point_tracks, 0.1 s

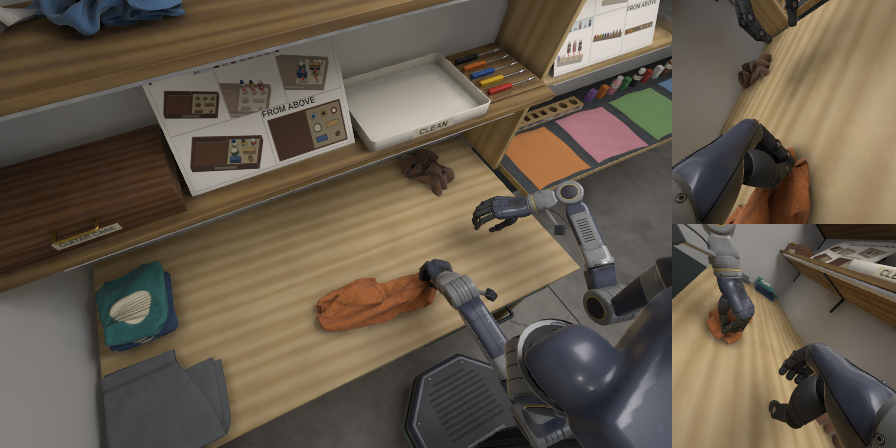R 463 10 1113, -33 50 80, -94 -23 -25, 40, tips 15 20 124, 21 75 126, 4 75 125, -12 75 122, -28 77 109. L 299 182 1105, -16 52 84, -14 83 -54, 0, tips 12 -42 124, 22 -48 125, 1 -50 127, -13 -47 121, -28 -49 109. Base. Camera 1063, -1 -55 -84
0: (512.5, 205.3, 1.018)
1: (492.3, 228.4, 1.121)
2: (476.1, 224.1, 1.106)
3: (0.015, 0.020, 0.124)
4: (0.021, 0.075, 0.126)
5: (0.004, 0.075, 0.125)
6: (-0.012, 0.075, 0.122)
7: (-0.028, 0.077, 0.109)
10: (448.8, 265.6, 1.004)
11: (432.3, 285.1, 1.099)
12: (432.3, 279.1, 1.110)
13: (0.012, -0.042, 0.124)
14: (0.022, -0.048, 0.125)
15: (0.001, -0.050, 0.127)
16: (-0.013, -0.047, 0.121)
17: (-0.028, -0.049, 0.109)
base: (0.000, 0.000, 0.000)

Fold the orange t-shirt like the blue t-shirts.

0: (512.4, 205.3, 1.018)
1: (492.3, 228.4, 1.121)
2: (476.1, 224.1, 1.106)
4: (0.021, 0.074, 0.125)
10: (448.9, 263.6, 0.993)
11: (433.4, 283.8, 1.088)
12: (433.3, 277.7, 1.099)
13: (0.020, -0.077, 0.103)
14: (0.018, -0.027, 0.114)
15: (0.005, -0.037, 0.119)
